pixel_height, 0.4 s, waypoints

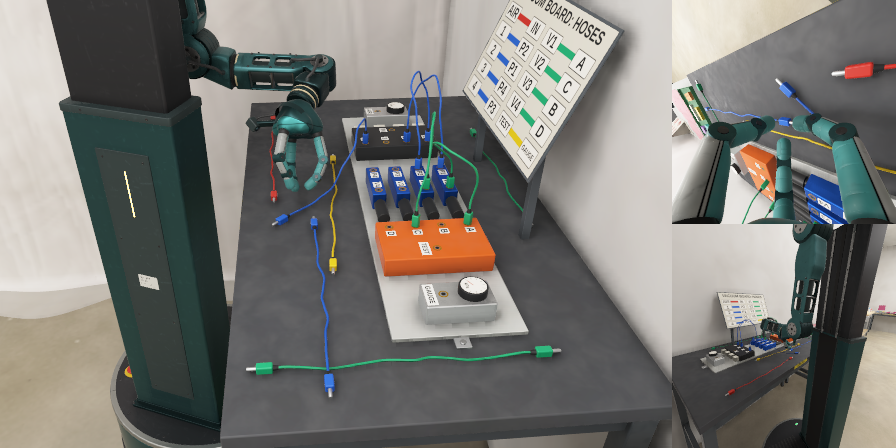R -76 576 1041, 1 81 -59, 62 45 64, 25, tips 0 -21 152, 18 10 152, -18 10 152. Base. Camera 647, 0 54 84, 100 0 0

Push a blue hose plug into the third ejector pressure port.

R295191051495503547499t500500500i500500500m500500500 B500500500
